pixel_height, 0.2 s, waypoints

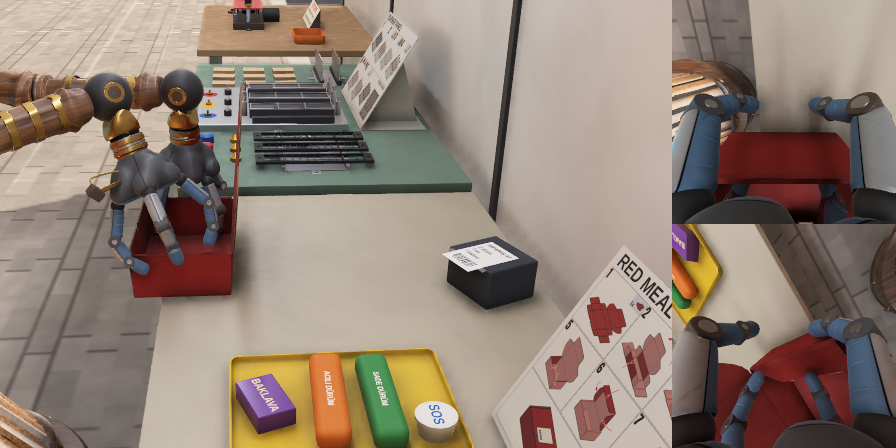R -260 615 1244, 39 89 -23, -21 33 92, 101, tips 0 -60 179, 60 -1 179, 1 61 179, -60 0 179. L -282 682 1514, 0 100 5, 62 -4 79, 100, tips 0 60 179, 60 0 179, 1 -60 179, -63 -1 179. Base. Camera 705, 1 41 91, 100 -3 0

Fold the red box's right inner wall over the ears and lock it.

R173259078487505485498t500500500i500501500m500498500r500500500 L186227008506501502506t500500500i500501500m511493502r505502501 B500500500
